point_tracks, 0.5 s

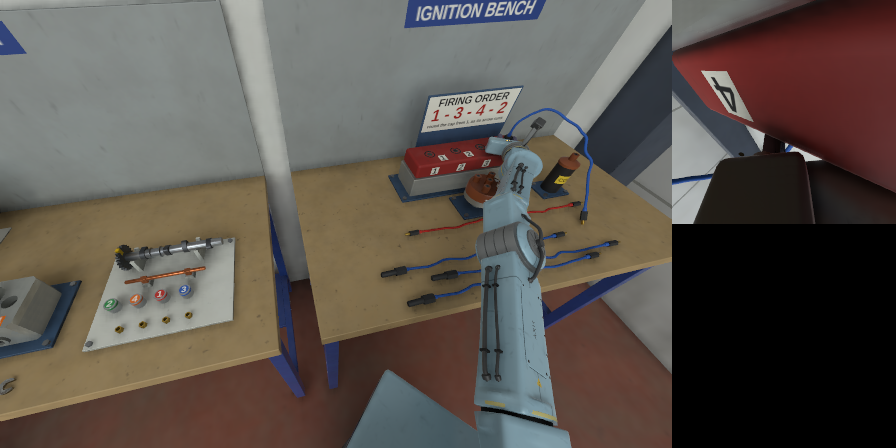R 570 -273 864, 35 -64 69, -94 -26 23, 31. Base. Camera 631, 0 -65 -76
0: (515.2, 156.0, 0.782)
1: (519.4, 140.3, 0.859)
2: (502.3, 137.3, 0.870)
base: (0.000, 0.000, 0.000)

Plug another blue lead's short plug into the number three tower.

0: (515.6, 157.1, 0.784)
1: (519.7, 141.4, 0.860)
2: (502.6, 138.4, 0.872)
